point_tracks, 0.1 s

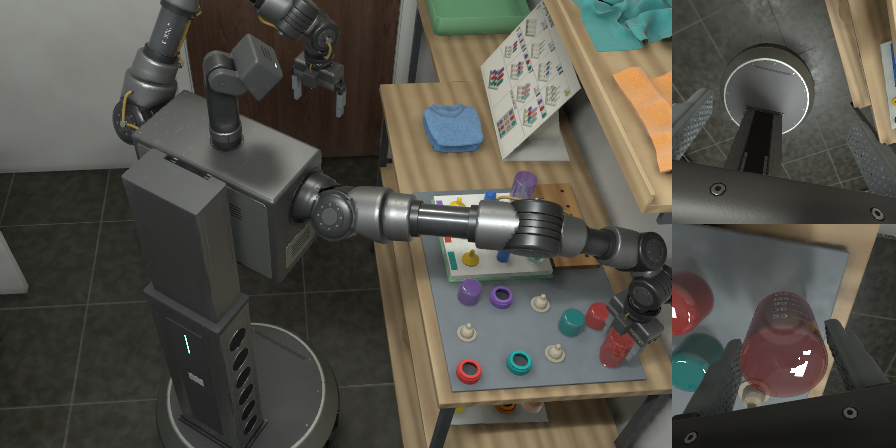R 619 256 1599, -2 64 76, 45 69 -57, 65. L -42 -295 1783, -2 65 76, 85 41 -32, 110. Base. Camera 1458, 2 -64 -76
0: (637.7, 310.2, 1.507)
1: (606.3, 325.7, 1.623)
2: (632.6, 356.2, 1.575)
10: (317.9, 61.1, 1.691)
11: (340.6, 111.0, 1.762)
12: (295.2, 91.9, 1.804)
base: (0.000, 0.000, 0.000)

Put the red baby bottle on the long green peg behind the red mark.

0: (638.0, 310.1, 1.506)
1: (608.7, 328.0, 1.618)
2: (630.7, 353.5, 1.578)
10: (317.7, 61.1, 1.691)
11: (340.4, 110.9, 1.762)
12: (295.1, 91.9, 1.804)
